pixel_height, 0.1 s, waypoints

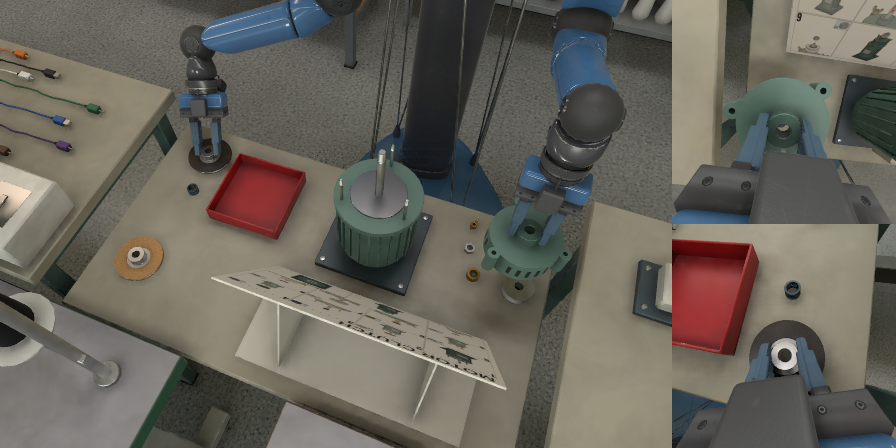R -313 885 715, -2 77 -64, -100 0 2, 31. L 295 716 401, -11 97 -24, -91 0 41, 39. Base. Camera 914, -2 86 50, 100 3 0

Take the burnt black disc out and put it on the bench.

R207149026500500500523 L529228199500500500490 B500500500
